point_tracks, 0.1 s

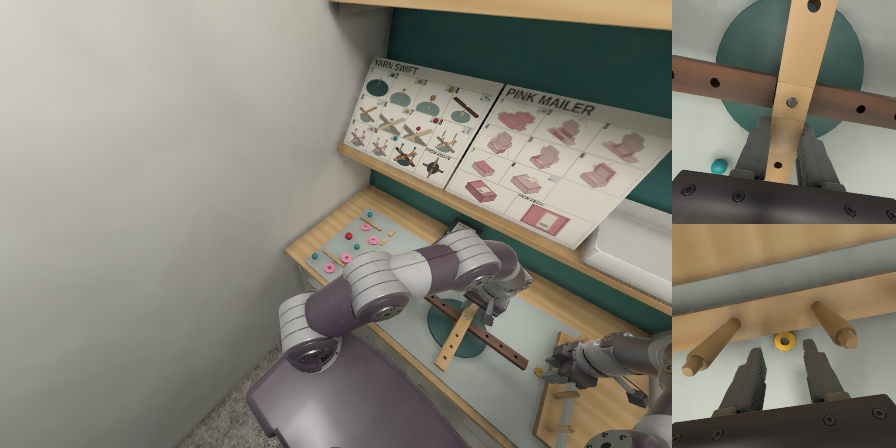R 612 416 637, 0 66 75, -69 55 -48, 41. L 434 276 722, 0 66 75, -73 -51 45, 29. Base. Camera 813, 0 -66 -75
0: (586.0, 361.1, 0.547)
1: (552.7, 360.3, 0.652)
2: (547.8, 378.6, 0.623)
10: (488.9, 293.1, 0.632)
11: (462.2, 303.6, 0.733)
12: (477.5, 314.1, 0.711)
base: (0.000, 0.000, 0.000)

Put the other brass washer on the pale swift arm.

0: (585.8, 361.2, 0.546)
1: (552.7, 360.3, 0.651)
2: (547.8, 378.6, 0.622)
10: (488.5, 293.6, 0.633)
11: (466.3, 307.1, 0.728)
12: (472.6, 311.4, 0.718)
